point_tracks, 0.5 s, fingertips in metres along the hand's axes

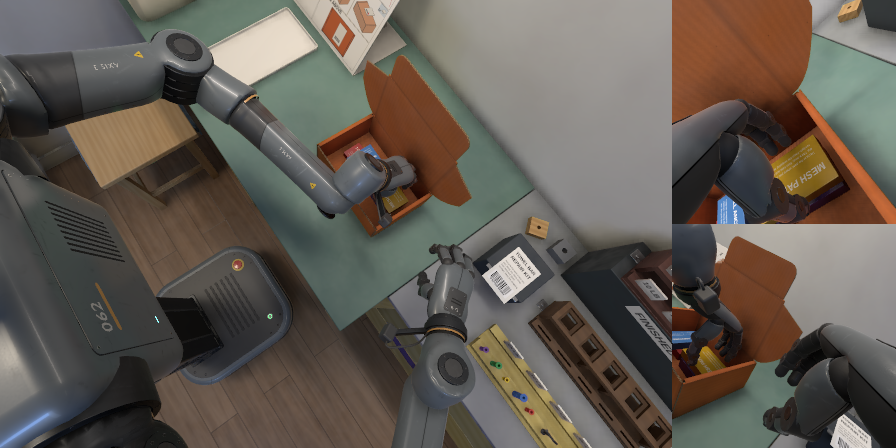R 184 80 656, -3 -22 97, 48 -86 -18, 37, tips 16 20 124, 26 74 125, 6 74 125, -15 73 121. L 130 -81 802, -5 23 97, -84 52 -17, 59, tips 16 -8 123, 27 -84 125, 6 -84 124, -16 -83 121. Base. Camera 1595, 6 -23 -97
0: (452.8, 289.9, 0.539)
1: (421.9, 276.5, 0.661)
2: (437.6, 251.8, 0.651)
3 thumb: (0.016, 0.020, 0.124)
4 index: (0.026, 0.074, 0.125)
5 middle: (0.006, 0.074, 0.125)
6 ring: (-0.015, 0.073, 0.121)
10: (402.2, 169.5, 0.685)
11: (376.1, 197.1, 0.795)
12: (403.3, 180.5, 0.808)
13 thumb: (0.016, -0.008, 0.123)
14 index: (0.027, -0.084, 0.125)
15 middle: (0.006, -0.084, 0.124)
16 ring: (-0.016, -0.083, 0.121)
base: (0.000, 0.000, 0.000)

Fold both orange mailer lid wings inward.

0: (480.8, 282.8, 0.545)
1: (434.9, 263.2, 0.660)
2: (455.8, 241.2, 0.652)
3 thumb: (0.016, 0.019, 0.124)
5 middle: (0.006, 0.075, 0.125)
6 ring: (-0.015, 0.075, 0.121)
10: (390.2, 128.3, 0.627)
11: (366.3, 170.6, 0.733)
12: (399.1, 150.7, 0.748)
13 thumb: (0.017, -0.004, 0.123)
14 index: (0.027, -0.088, 0.125)
15 middle: (0.006, -0.089, 0.124)
16 ring: (-0.017, -0.089, 0.121)
